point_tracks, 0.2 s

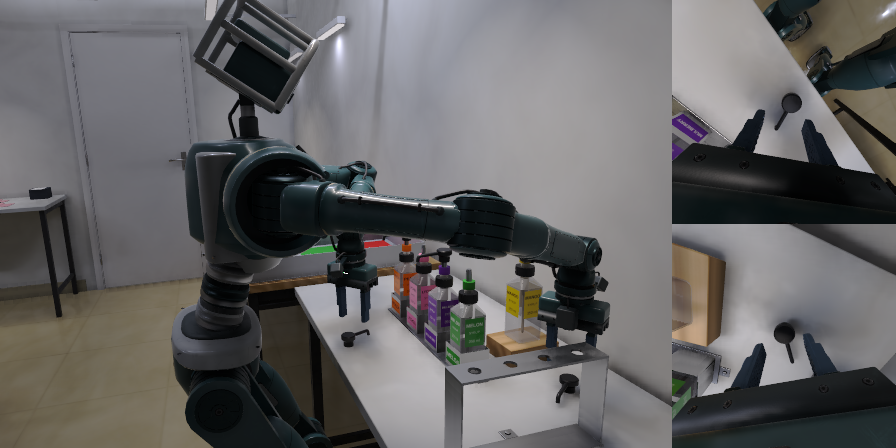R 438 255 927, 3 98 21, 75 12 -66, 53. L 42 209 1150, 5 98 21, -80 -9 60, 53. Base. Camera 524, -4 -98 -21
0: (573.1, 298.4, 0.902)
1: (548.4, 353.2, 0.951)
2: (589.3, 364.9, 0.903)
10: (350.6, 263.4, 1.124)
11: (340.4, 309.7, 1.172)
12: (366.0, 315.9, 1.128)
base: (0.000, 0.000, 0.000)

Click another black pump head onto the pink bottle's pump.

0: (574.0, 300.2, 0.902)
1: (549.5, 354.9, 0.951)
2: (590.6, 366.5, 0.904)
10: (347.0, 271.3, 1.123)
11: (336.4, 317.5, 1.170)
12: (362.3, 323.8, 1.128)
